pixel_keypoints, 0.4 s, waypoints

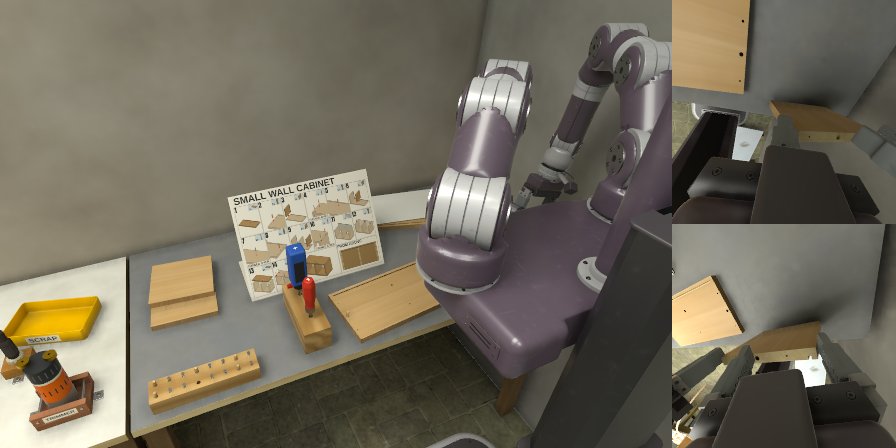R 548 -22 1193, -23 86 46, 91 2 42, 91. L 417 39 1141, 25 72 64, 82 -51 25, 0. Base. Camera 1659, -2 -82 -57

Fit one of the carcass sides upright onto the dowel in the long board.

R708435501676490501702493498 L650473504655518504649524504 B500500500
